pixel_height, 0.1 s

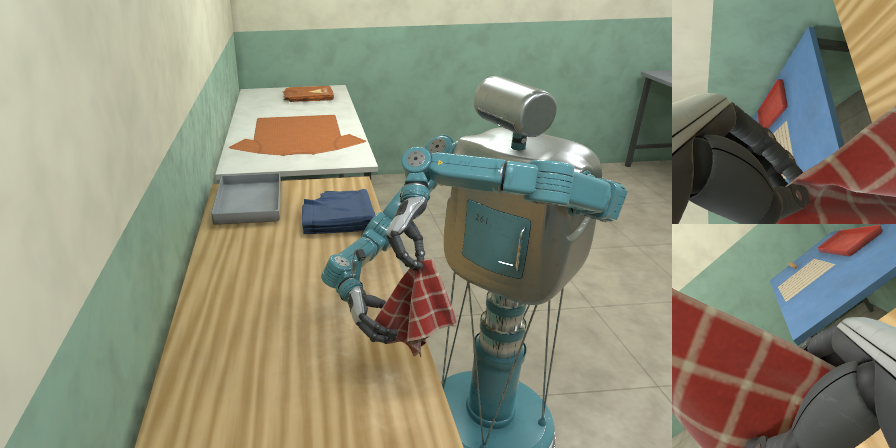R 123 816 1045, 90 23 -36, -40 11 -91, 50, tips 15 15 124, 21 79 125, 4 80 125. L 162 627 1010, 39 79 -47, 77 0 64, 0, tips 16 -38 123, 20 -54 125, 4 -53 124. Base. Camera 1018, -1 46 89, 100 2 0

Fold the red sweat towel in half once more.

R394322204501501502501t500500500i500500500m500499500 L417262392500508500499t500490496i500508497m500503499 B500500500
